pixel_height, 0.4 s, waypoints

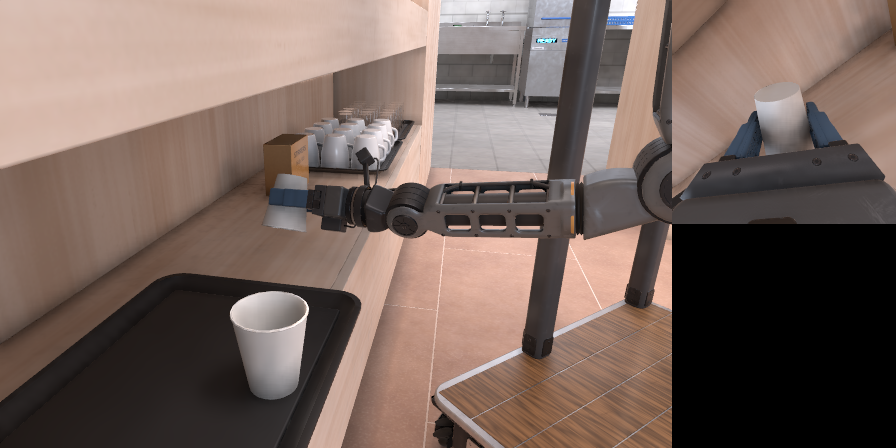R -89 270 834, -93 4 38, 36 42 83, 61. Camera 370, 0 35 94, 100 1 0

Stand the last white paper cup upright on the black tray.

R307208105425499532497
